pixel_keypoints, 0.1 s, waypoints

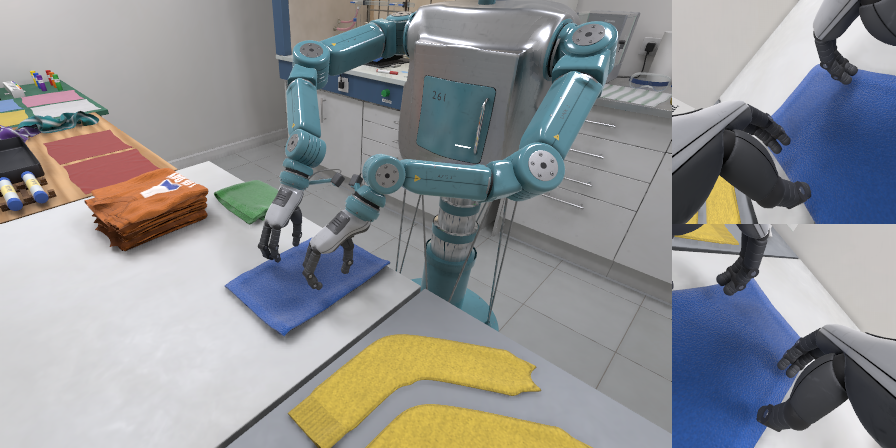R -111 54 853, 1 84 54, -58 44 -68, 51, tips 15 14 125, 21 80 125, 4 80 126. L -11 98 756, 1 84 54, 84 -30 45, 52, tips 15 -14 124, 21 -80 125, 4 -80 125. Base. Camera 1364, 0 -84 -54

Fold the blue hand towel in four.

R445470507461527509437553504t500500500i500500500m500500500 L493503510509570508478589507t500499500i500500500 B500500500
